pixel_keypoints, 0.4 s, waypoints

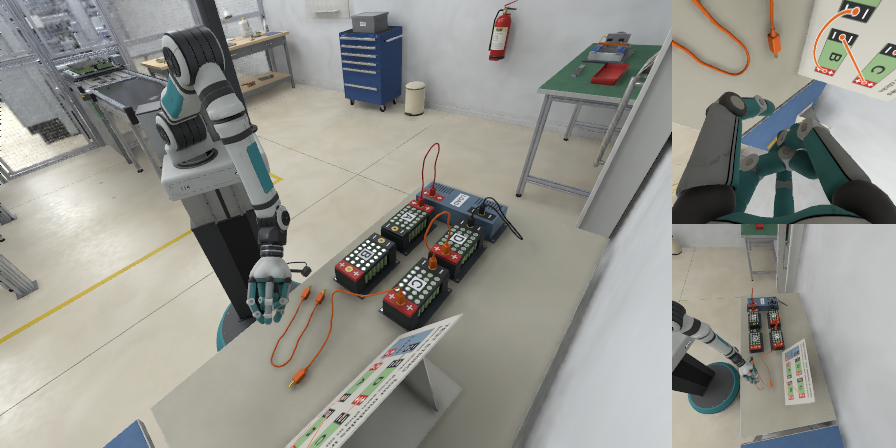R -167 232 779, 0 97 -23, -45 -20 -87, 25, tips 0 -32 146, -14 5 113, 9 13 147, -8 12 146, 21 7 89. Base. Camera 805, -12 -76 -64

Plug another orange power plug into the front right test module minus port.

R460578511458650504442648529t500500500i495502490m500500500r500500500l499500505 B500500500
